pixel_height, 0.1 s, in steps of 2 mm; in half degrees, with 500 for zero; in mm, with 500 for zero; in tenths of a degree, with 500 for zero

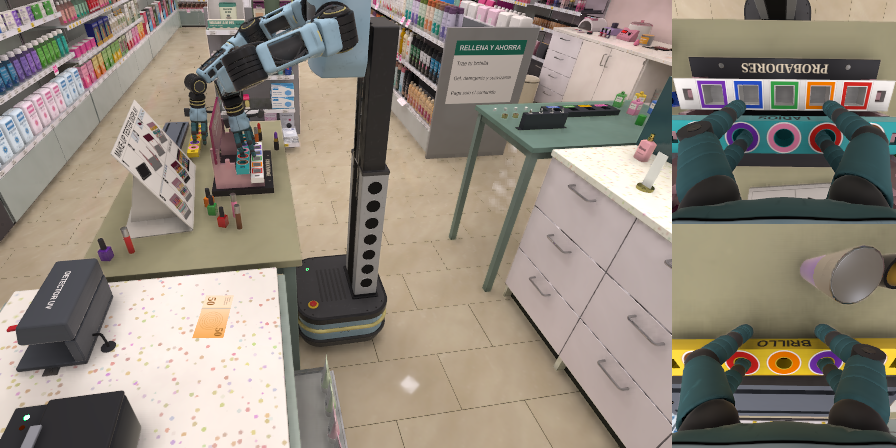R -548 682 1555, -8 100 -1, 20 0 -98, 63, tips 19 -40 131, 19 40 131, -19 44 131, -19 -44 131. L -297 609 1305, 20 98 4, 17 0 -99, 80, tips 19 48 131, 19 -48 131, -19 -42 131, -19 42 132. Base. Camera 1610, 2 58 81, 100 -3 0

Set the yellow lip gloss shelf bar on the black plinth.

R198127488500500500501t500500501i500500500m500481499r500519499 L247148501500500500504t500502500i500497500m500522498r500476498 B500500500
